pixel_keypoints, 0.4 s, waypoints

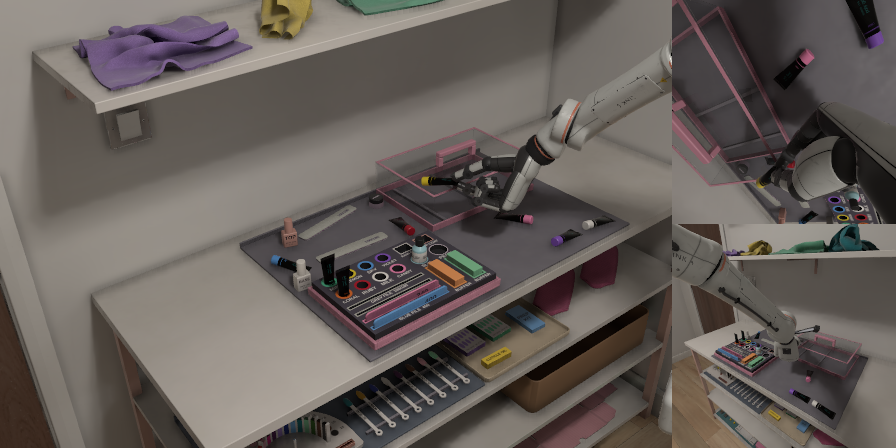R 274 -95 1662, -87 -4 49, 21 87 44, 0, tips 21 57 176, 23 77 178, 9 63 92, -14 58 81, -31 59 73. Base. Camera 931, -5 -85 -52

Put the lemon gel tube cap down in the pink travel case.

R665409498610424488612435488t501510497i502491497m500500498r499503498l500500499 B500500500
